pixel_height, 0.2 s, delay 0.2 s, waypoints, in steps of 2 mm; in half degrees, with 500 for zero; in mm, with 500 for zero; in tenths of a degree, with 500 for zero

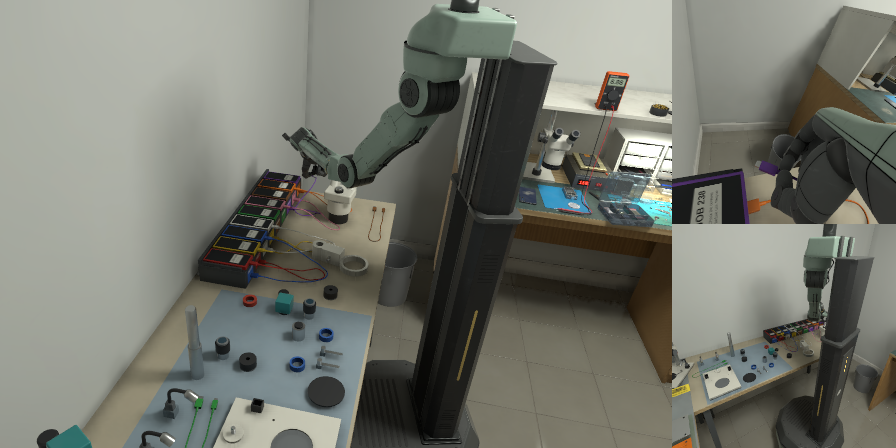R -43 896 1845, -19 96 21, 74 0 67, 0, tips 22 45 128, 25 63 131, 8 52 81, -13 50 72. Base. Camera 1745, 3 52 86, 100 -6 0

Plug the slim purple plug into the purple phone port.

R318179418498487498500t500502499i500497499m500500501r500500500 B500500500
